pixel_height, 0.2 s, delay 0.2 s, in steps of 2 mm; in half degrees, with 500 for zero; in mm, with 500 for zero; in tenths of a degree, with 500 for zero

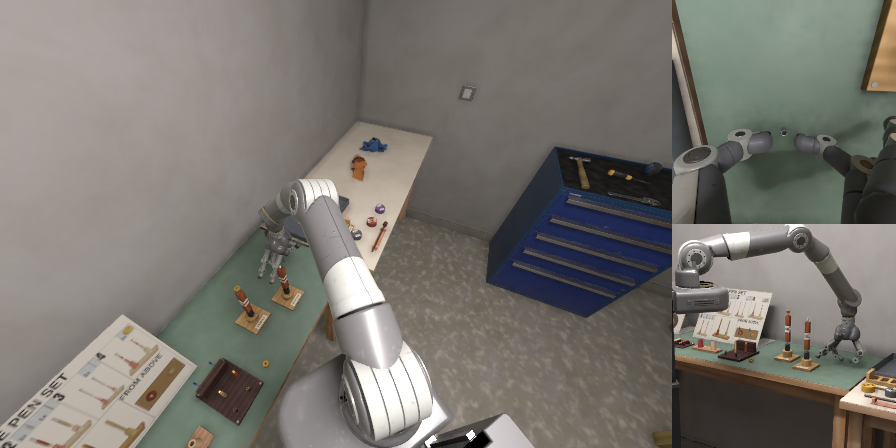R -235 949 687, 0 100 0, -44 0 -90, 25, tips 0 -26 157, 30 124 157, 0 23 160, -30 123 158. Base. Camera 1834, 0 73 69, 100 0 0

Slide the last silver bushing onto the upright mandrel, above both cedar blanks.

R283260432500500500491t500503500i500498501m500496498r500499500 B500500500
